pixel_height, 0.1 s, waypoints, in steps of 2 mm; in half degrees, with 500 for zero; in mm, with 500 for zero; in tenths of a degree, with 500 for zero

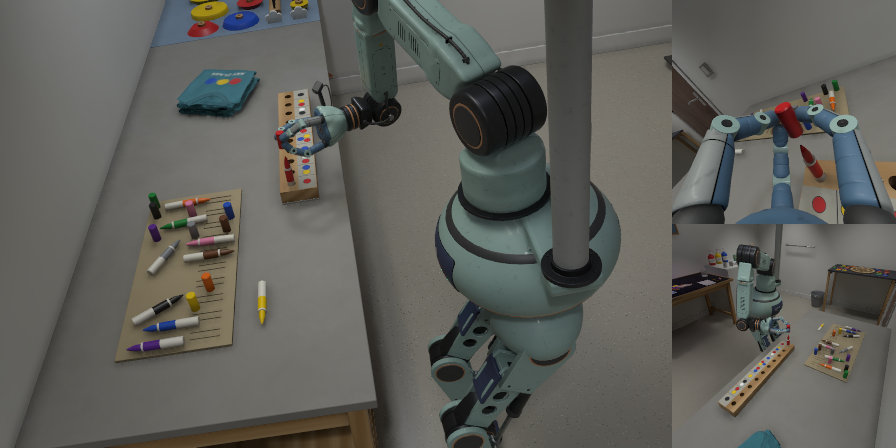R -223 779 1240, -91 -1 -42, -23 84 48, 15, tips 0 -14 144, 19 12 147, -10 1 142. Base. Camera 1720, -9 64 76, 99 13 0

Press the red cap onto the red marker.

R285146462501500499486t500502499i487492494m504502499 B500500500
